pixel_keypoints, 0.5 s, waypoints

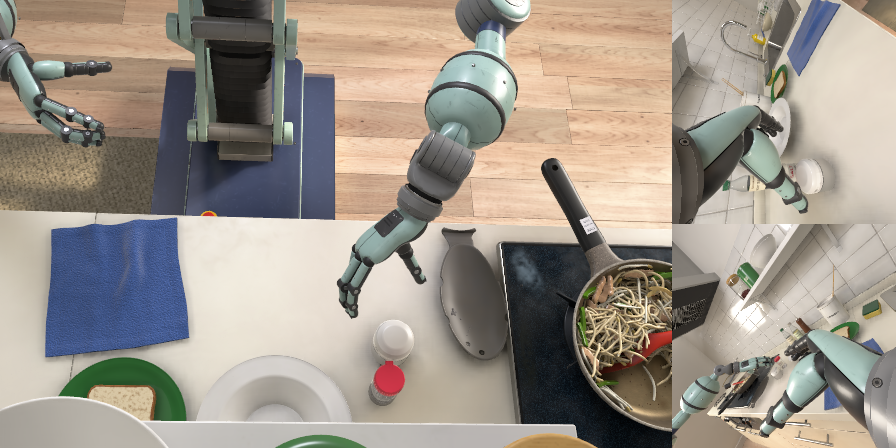R -347 -186 1049, 97 8 25, 6 86 -50, 96, tips 15 -12 123, 21 106 124, 4 106 125, -13 107 122. L 71 97 1061, 13 84 52, 93 -28 23, 96, tips 15 12 123, 21 -106 124, 4 -106 125, -13 -107 122. Camera 1112, 7 -44 -90

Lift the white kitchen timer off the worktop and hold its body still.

R177294500269266500260355500 L539505509582588507512623508
